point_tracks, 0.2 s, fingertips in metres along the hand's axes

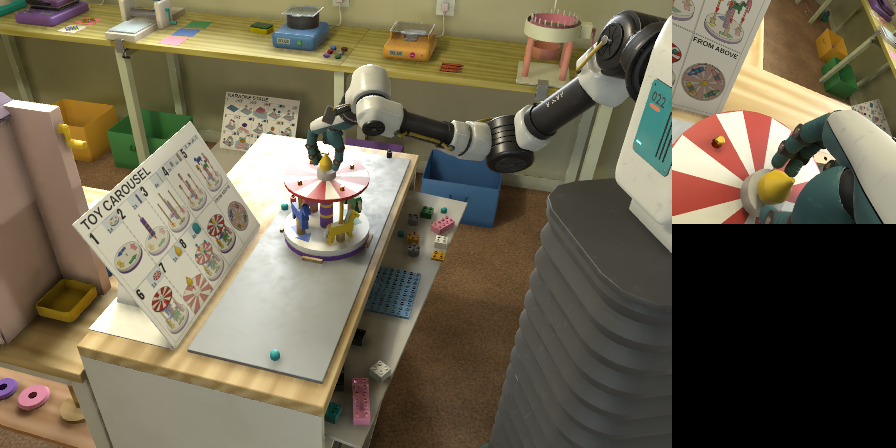R -21 -137 1306, 1 81 59, -76 -38 53, 34, tips 15 22 124, 23 71 126, 6 71 125, -10 41 65, -21 38 59. Base. Camera 1652, 0 -81 -58
0: (324.7, 110.5, 1.235)
1: (334.9, 164.7, 1.291)
2: (316.4, 156.8, 1.320)
3 thumb: (0.015, 0.022, 0.124)
4 index: (0.023, 0.071, 0.126)
5 middle: (0.006, 0.071, 0.125)
6 ring: (-0.010, 0.041, 0.065)
7 little: (-0.021, 0.038, 0.059)
base: (0.000, 0.000, 0.000)

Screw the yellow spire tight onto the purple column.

0: (324.9, 110.2, 1.235)
1: (337.4, 162.1, 1.299)
2: (313.6, 159.2, 1.310)
4 index: (0.024, 0.071, 0.126)
7 little: (-0.021, 0.039, 0.060)
